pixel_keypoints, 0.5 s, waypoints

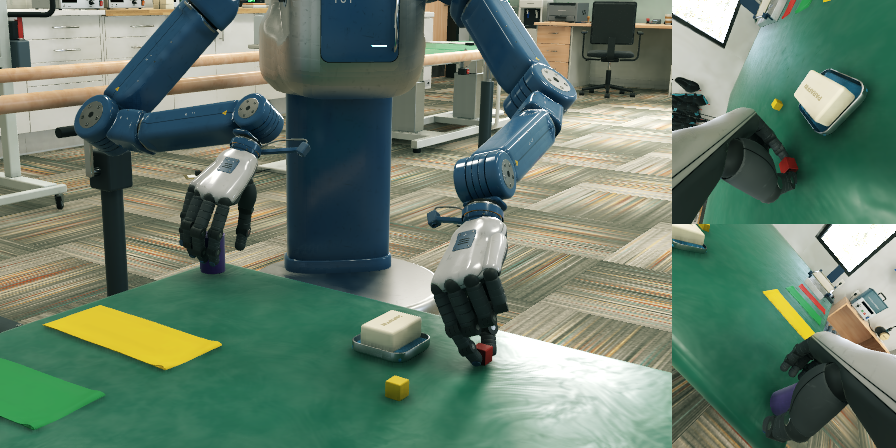R -220 49 1751, -11 95 29, -43 22 -88, 88, tips 21 12 177, 30 121 178, 6 121 178, -18 121 173, -39 125 155. L 221 190 1339, 29 96 2, 60 -20 78, 9, tips 22 -45 176, 22 -88 178, 9 -63 92, -14 -60 82, -31 -59 74. Camera 1025, 1 -97 -25

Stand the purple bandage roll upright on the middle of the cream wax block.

R388451504394523508364545505t500500500i500500500m500500500r500500500l500500500 L620572500646680497639687503t500496499i501505499m500500500r500500500l500500500
